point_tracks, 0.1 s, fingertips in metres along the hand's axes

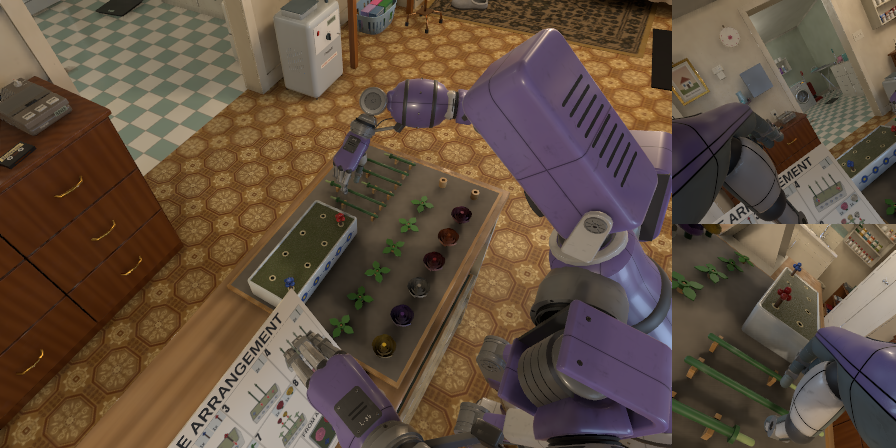R 39 -105 1171, -2 65 76, -60 60 -53, 22, tips 15 21 124, 16 73 125, 6 43 74, -10 41 66. L 2 194 557, -17 22 96, 63 77 -6, 96, tips 15 12 123, 21 -106 124, 4 -106 125, -13 -107 122. Base. Camera 909, -7 -62 -78
0: (352.1, 148.2, 1.081)
1: (354.3, 179.2, 1.182)
2: (345.2, 187.8, 1.160)
3 thumb: (0.015, 0.021, 0.124)
4 index: (0.016, 0.073, 0.125)
5 middle: (0.006, 0.043, 0.074)
6 ring: (-0.010, 0.041, 0.066)
10: (358.1, 390.3, 0.441)
11: (365.9, 413.3, 0.553)
12: (308.0, 340.3, 0.560)
13 thumb: (0.015, 0.012, 0.123)
14 index: (0.021, -0.106, 0.124)
15 middle: (0.004, -0.106, 0.125)
16 ring: (-0.013, -0.107, 0.122)
base: (0.000, 0.000, 0.000)

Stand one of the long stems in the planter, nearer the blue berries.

0: (352.2, 148.1, 1.080)
1: (354.2, 179.1, 1.182)
2: (345.2, 187.6, 1.160)
4 index: (0.015, 0.072, 0.125)
6 ring: (-0.010, 0.041, 0.065)
10: (357.9, 390.4, 0.442)
11: (365.7, 413.3, 0.553)
12: (307.9, 340.4, 0.560)
